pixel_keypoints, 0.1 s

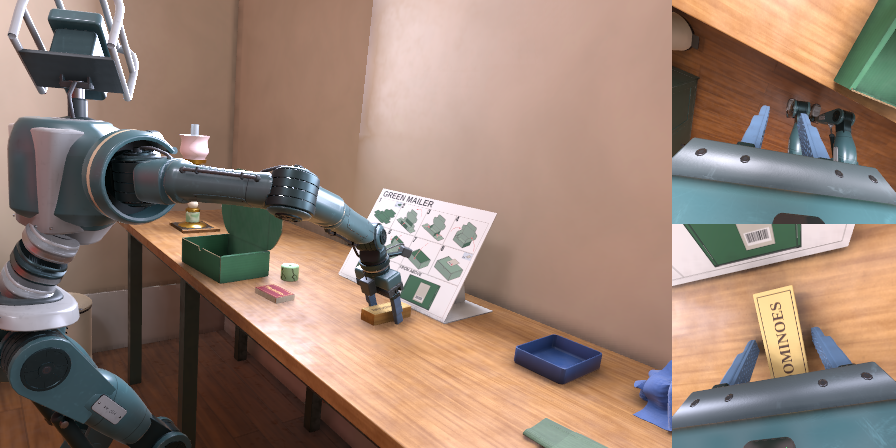R 119 213 1217, 21 89 41, 63 20 -75, 74. L -571 -46 1554, -8 98 19, 74 18 -65, 40. Base. Camera 1226, 8 -98 -19

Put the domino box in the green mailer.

R539570499534623502563644497 L315418500320479500310474500 B500500500
